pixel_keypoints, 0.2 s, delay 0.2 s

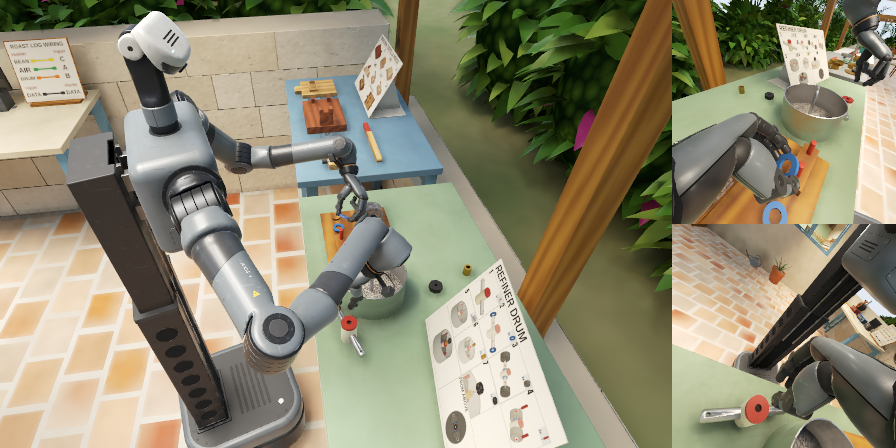R 23 204 1049, 2 74 67, -99 -7 10, 14, tips 17 32 124, 25 63 125, 6 63 124, -13 40 66. L 33 -29 1367, -41 90 13, -84 -43 32, 31, tips 17 -22 123, 26 -69 124, 6 -70 125, -13 -42 57. Base. Camera 1011, -2 -74 -67

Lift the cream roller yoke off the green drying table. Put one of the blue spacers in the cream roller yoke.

R511580520526621524495628512t500476500i502523500m500523500r500500500 L524436500504481498513488502t502479495i499511497m500511496r500501500
